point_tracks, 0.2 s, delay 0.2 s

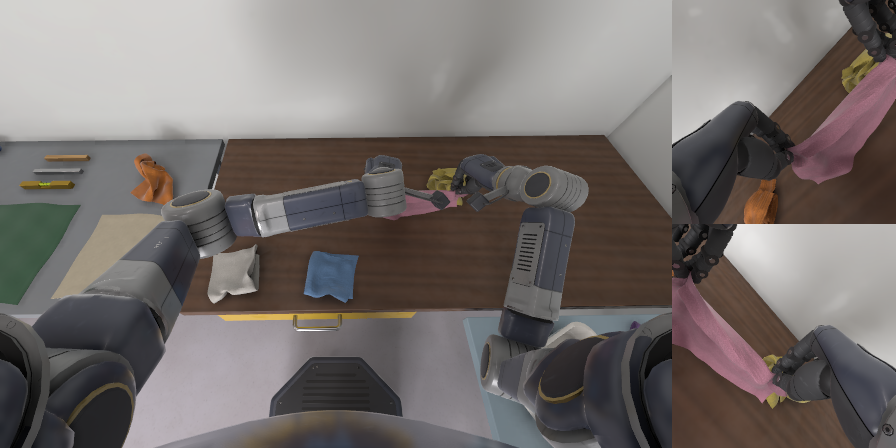R 302 -87 674, 0 32 95, -31 -90 30, 0, tips 17 43 124, 22 53 127, 6 49 126, -13 47 122, -27 49 110. L 119 -86 673, 0 32 95, -24 92 -31, 0, tips 14 -42 123, 21 -53 126, 6 -51 125, -13 -47 122, -28 -49 109. Base. Head 0 57. Camera 1470, 0 -54 -84
0: (483.0, 161.7, 0.560)
1: (459.6, 191.1, 0.671)
2: (456.0, 184.1, 0.677)
3: (0.017, 0.043, 0.124)
4: (0.022, 0.053, 0.127)
5: (0.006, 0.049, 0.126)
6: (-0.013, 0.047, 0.122)
7: (-0.027, 0.049, 0.110)
10: (393.3, 162.1, 0.560)
11: (382.6, 191.6, 0.670)
12: (384.1, 184.5, 0.676)
13: (0.014, -0.042, 0.123)
14: (0.021, -0.053, 0.126)
15: (0.006, -0.051, 0.125)
16: (-0.013, -0.047, 0.122)
17: (-0.028, -0.049, 0.109)
base: (0.000, 0.000, 0.000)
head: (-0.001, 1.001)

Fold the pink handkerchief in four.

0: (477.9, 169.6, 0.578)
1: (455.6, 193.0, 0.692)
2: (452.4, 185.9, 0.697)
3: (0.021, 0.082, 0.101)
4: (0.019, 0.029, 0.114)
5: (0.005, 0.037, 0.119)
6: (-0.013, 0.048, 0.122)
10: (390.8, 169.9, 0.578)
11: (380.8, 193.7, 0.692)
12: (382.3, 186.4, 0.697)
13: (0.020, -0.079, 0.101)
14: (0.019, -0.028, 0.114)
15: (0.005, -0.041, 0.119)
16: (-0.013, -0.046, 0.122)
